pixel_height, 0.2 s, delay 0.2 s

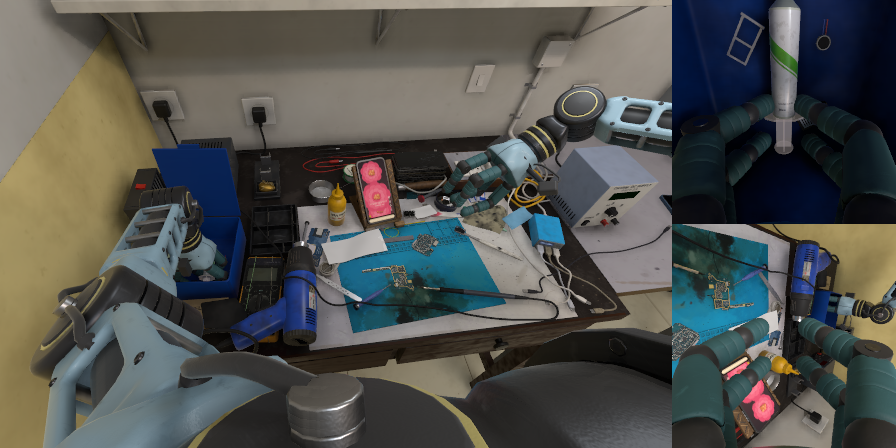R 236 428 414, -73 63 -27, -61 -78 -16, 22, tips 18 -19 131, 19 19 131, -19 19 131, -19 -19 131. L -256 631 355, 0 100 -3, 100 0 6, 12, tips 18 14 131, 19 -14 130, -19 -19 131, -19 23 129. Camera 653, 3 77 63, 100 -3 0

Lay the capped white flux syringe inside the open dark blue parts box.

R458198225500500500501t500500500i500500500m500500500r500501500 L204279022500500500526t500520499i500493498m500502500r500500500
